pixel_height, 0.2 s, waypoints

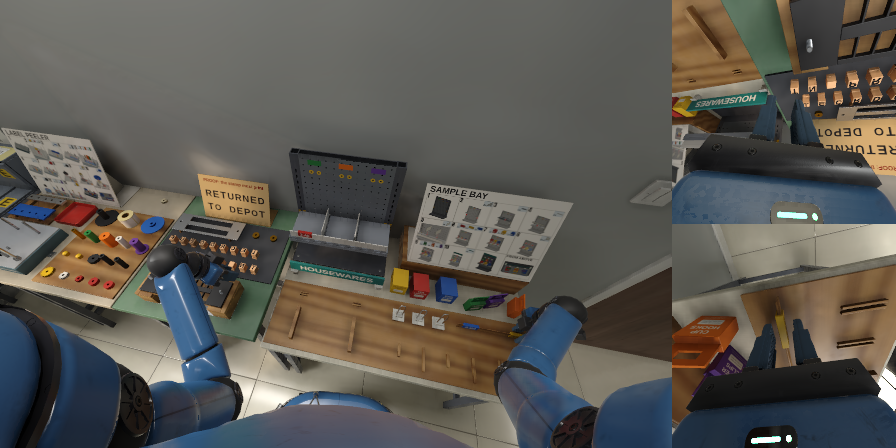R 603 888 242, 0 100 0, -20 0 -98, 27. L -324 709 372, 26 91 33, -80 1 60, 24. Base. Camera 925, 0 78 62, 100 0 0

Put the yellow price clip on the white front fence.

R517335024500500500500 L229273216 B500500500
